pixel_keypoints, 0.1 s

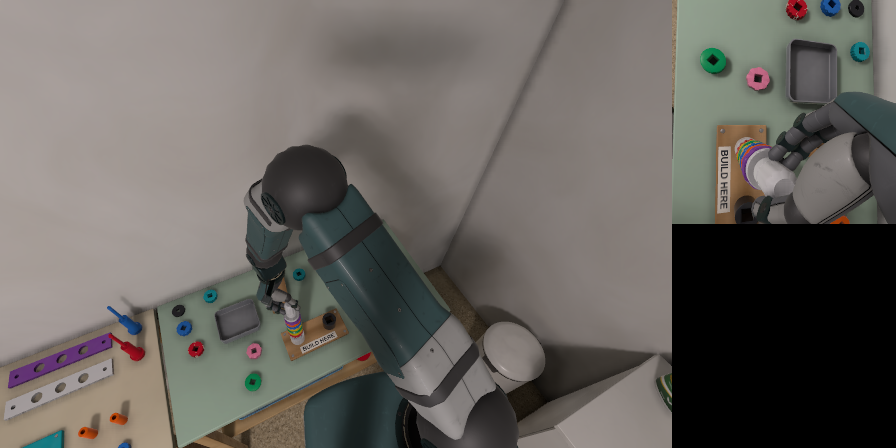R -124 221 872, 58 63 52, -77 21 60, 34, tips 14 23 124, 24 70 125, 6 73 125. Base. Camera 1055, 0 -63 -78

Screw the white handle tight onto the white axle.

R431570526457626502450620501t501509498i499496499m500494499 B500500500
